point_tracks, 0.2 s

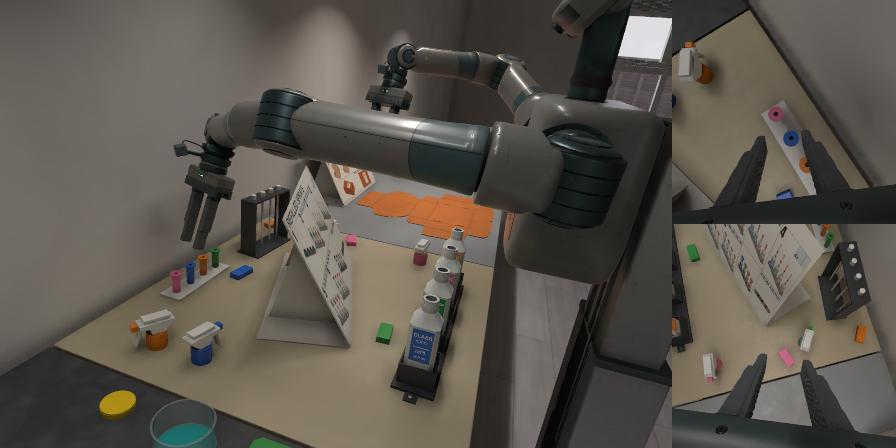R 108 -233 1325, -32 94 9, -72 -31 62, 47. L -332 37 1053, -30 95 11, -70 -30 65, 47. Base. Camera 563, 9 -93 -36
0: (385.6, 103.5, 1.314)
1: (380.9, 145.6, 1.305)
2: (363.2, 141.0, 1.346)
10: (206.0, 189.6, 1.040)
11: (184.8, 234.5, 1.075)
12: (199.2, 243.8, 1.032)
base: (0.000, 0.000, 0.000)

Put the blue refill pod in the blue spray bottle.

0: (385.6, 103.4, 1.314)
1: (381.0, 145.5, 1.304)
2: (363.3, 141.0, 1.345)
10: (204.2, 203.4, 1.058)
11: (182.7, 247.1, 1.090)
12: (196.9, 256.5, 1.050)
